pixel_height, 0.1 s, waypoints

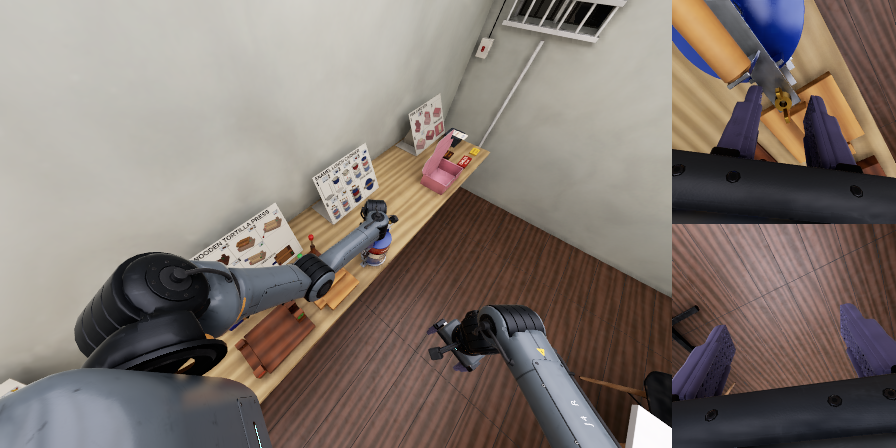R 315 734 91, 0 100 0, -50 0 87, 94. L 139 817 503, 1 100 0, 1 0 -100, 39. Base. Head 60 54. Camera 1048, 0 81 59, 100 0 0

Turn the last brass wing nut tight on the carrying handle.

R444346314 L368240232500455501461 B500500500 E500500
